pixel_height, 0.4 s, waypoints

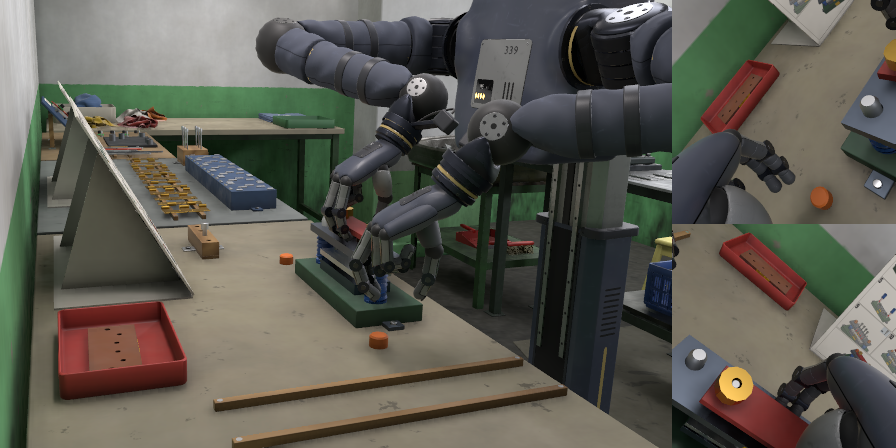R 43 251 1043, 0 100 0, -92 0 -38, 32, tips 15 22 124, 24 70 125, 5 68 125, -10 42 56, -22 42 51. L 85 272 834, 0 100 0, 100 0 -7, 39, tips 16 -21 124, 24 -74 125, 6 -76 125, -10 -41 66, -22 -39 59. Base. Camera 352, 1 23 97, 100 -3 0

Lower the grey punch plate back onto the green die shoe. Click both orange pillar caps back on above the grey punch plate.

R359223111500500500521t500494500i500516501m501514500r500498506l500498504 L381303055500500501488t500500501i500502500m500503501r500500500l500499501 B500500500
